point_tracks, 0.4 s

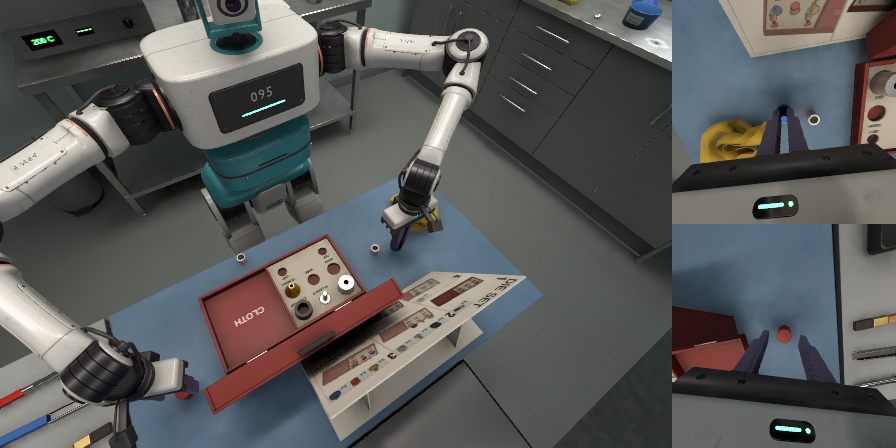R -326 342 631, -2 55 83, -98 15 -12, 56. L 171 48 848, -2 55 83, -85 42 -30, 12. Base. Camera 783, 2 -55 -83
0: (147.6, 382.5, 0.531)
1: (195.3, 385.6, 0.635)
2: (156.8, 393.5, 0.626)
10: (406.4, 215.4, 0.748)
11: (392.5, 242.8, 0.843)
12: (401.6, 237.8, 0.853)
base: (0.000, 0.000, 0.000)

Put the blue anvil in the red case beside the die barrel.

0: (147.6, 382.6, 0.531)
1: (195.3, 385.6, 0.635)
2: (156.8, 393.5, 0.626)
10: (381.9, 217.6, 0.709)
11: (372.1, 245.2, 0.806)
12: (378.4, 241.7, 0.812)
